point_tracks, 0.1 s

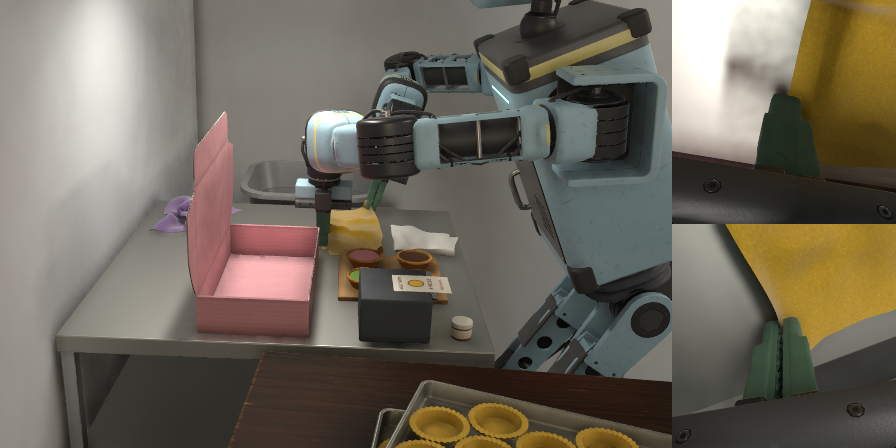R 80 -44 1712, -30 89 34, -95 -29 -8, 2. L -27 31 1542, -3 94 35, 100 4 -2, 0. Base. Camera 580, 3 -94 -35
0: (387.7, 154.4, 1.671)
1: (375.1, 204.9, 1.713)
2: (365.9, 202.1, 1.711)
10: (323.4, 181.8, 1.500)
11: (326.8, 238.6, 1.541)
12: (316.9, 238.2, 1.542)
base: (0.000, 0.000, 0.000)

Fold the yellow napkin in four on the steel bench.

0: (387.7, 154.3, 1.671)
1: (374.7, 204.8, 1.713)
2: (366.2, 202.2, 1.711)
10: (323.2, 183.4, 1.493)
11: (326.7, 240.4, 1.535)
12: (316.7, 240.0, 1.535)
